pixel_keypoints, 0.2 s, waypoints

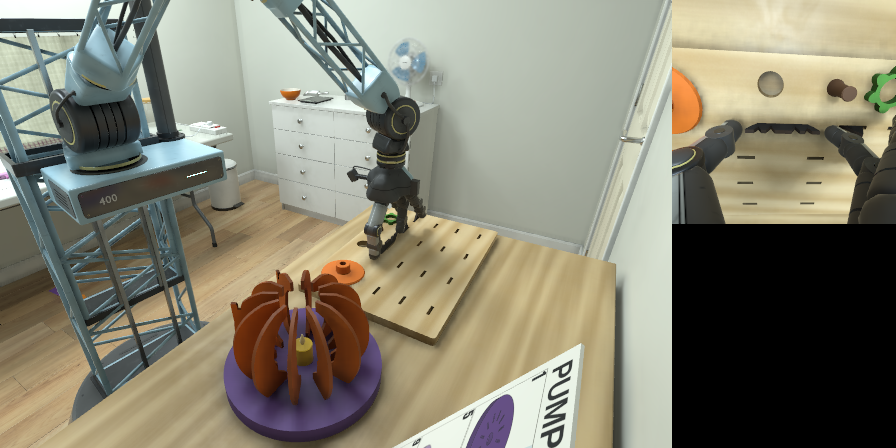R 121 29 885, 4 88 48, 55 -42 72, 104, tips 0 -65 176, 30 125 157, 0 62 178, -30 125 157. Camera 475, -1 -89 -46

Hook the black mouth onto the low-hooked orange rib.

R553446499539535502561502497t500503500i500500500m500498500r500500500
